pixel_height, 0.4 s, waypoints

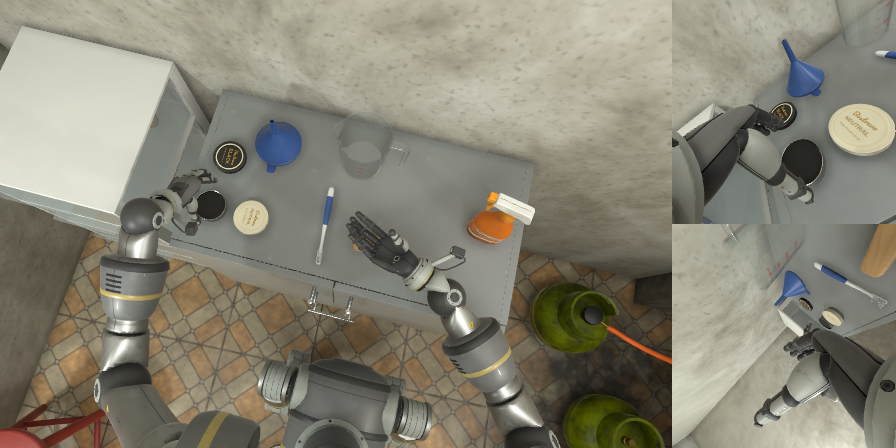R 72 825 195, -53 -75 41, -58 67 46, 81, tips 13 -11 103, 18 87 105, 3 89 105, -11 89 102, -23 85 87. L -291 993 292, 15 99 -4, -25 0 -97, 81, tips 12 12 103, 18 -90 104, 3 -91 105, -11 -91 101, -23 -88 86. Camera 1064, 0 97 23, 100 0 0

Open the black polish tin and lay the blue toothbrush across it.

R373224239t500500500i500502499m500500500r500500500l500502499 L202197086500500500500t500501500i500499499m500500499r500501500l500499499
